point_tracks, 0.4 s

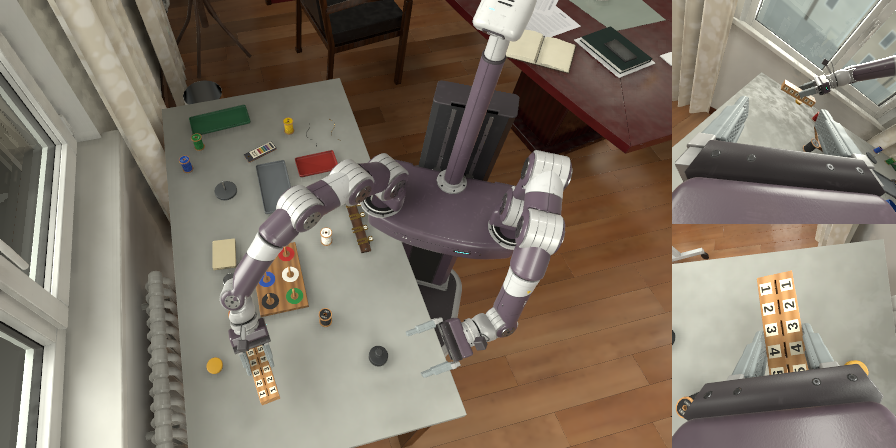R -202 373 1244, 21 90 39, -93 30 -19, 49. L 205 320 1167, -94 34 -7, -34 -93 15, 94. Base. Camera 1373, 0 -53 -85
0: (245.9, 327.3, 1.197)
1: (271.4, 359.3, 1.251)
2: (246.0, 368.7, 1.237)
10: (462.3, 334.8, 1.175)
11: (409.3, 329.8, 1.175)
12: (426.3, 374.3, 1.158)
base: (0.000, 0.000, 0.000)

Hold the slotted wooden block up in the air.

0: (244.2, 324.6, 1.179)
1: (268.5, 357.7, 1.232)
2: (246.5, 366.0, 1.220)
10: (462.2, 334.8, 1.175)
11: (409.3, 329.8, 1.175)
12: (426.3, 374.3, 1.158)
